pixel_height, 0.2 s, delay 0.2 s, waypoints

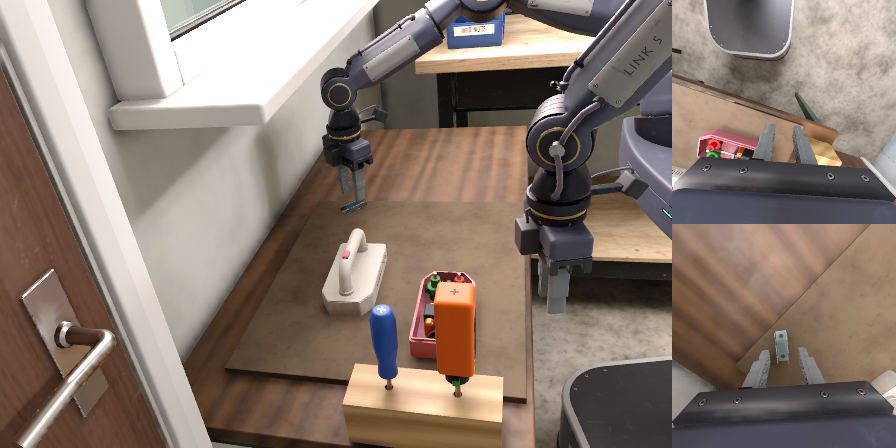R -43 569 1089, 0 100 0, 56 0 -83, 40. L 210 490 589, 0 100 0, 0 0 -100, 25. Camera 625, -7 51 86, 99 14 0

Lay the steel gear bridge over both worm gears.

R351193048500502501500 L551294135
